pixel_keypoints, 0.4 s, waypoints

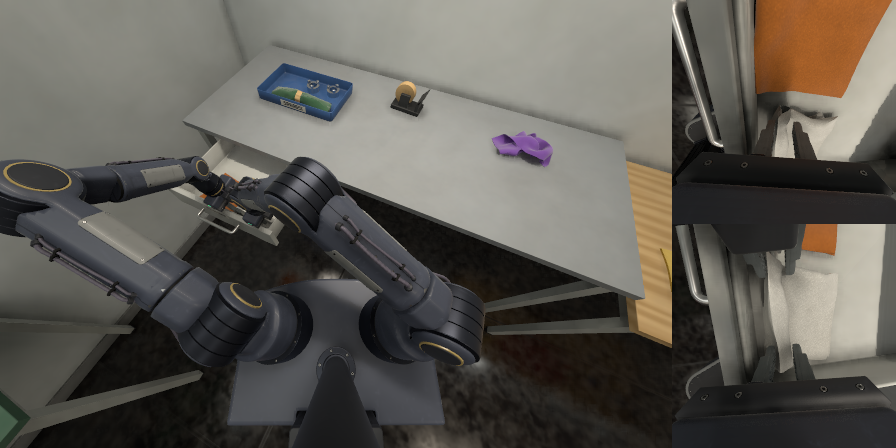R -252 -24 803, -9 25 96, 42 -87 27, 24. L -355 -66 824, 22 38 90, 42 -87 27, 24. Base. Head 0 63. Camera 1487, 0 -45 -89

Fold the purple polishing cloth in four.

R420442429424476434431460438 L377416433404442441396458437 B500500500
